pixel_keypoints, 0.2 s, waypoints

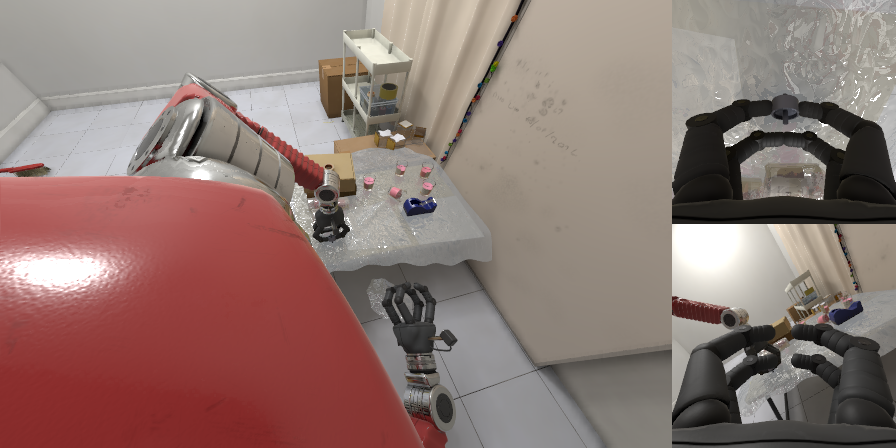R 171 145 554, -5 -89 46, 85 20 49, 15, tips 18 -16 131, 18 15 131, -18 15 130, -18 -15 130. L -19 43 824, 2 63 78, -97 21 -14, 21, tips 18 20 130, 18 -18 131, -18 -6 127, -18 6 127. Camera 696, 0 -59 -81

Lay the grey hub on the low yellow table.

R579668500564586503572588497t500500500i500500500m500500500r500500500 L492484499490517501497515498t500500500i500502499m500500500r500500499
